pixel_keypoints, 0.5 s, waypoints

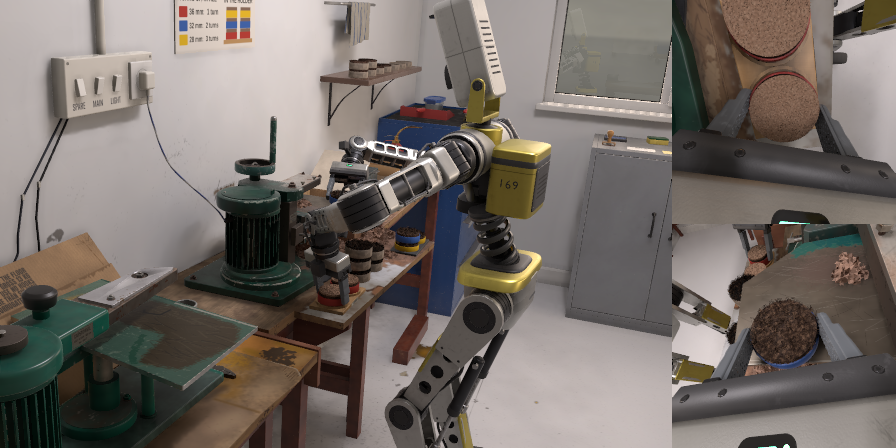R 20 -81 2123, -22 76 -62, -97 -12 20, 74. L -9 175 1799, 12 87 47, 73 24 -64, 75. Base. Camera 1518, 5 -95 -30

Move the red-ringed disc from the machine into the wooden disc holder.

R514415500523461500488455501 L489542500513613496478592504 B500500500
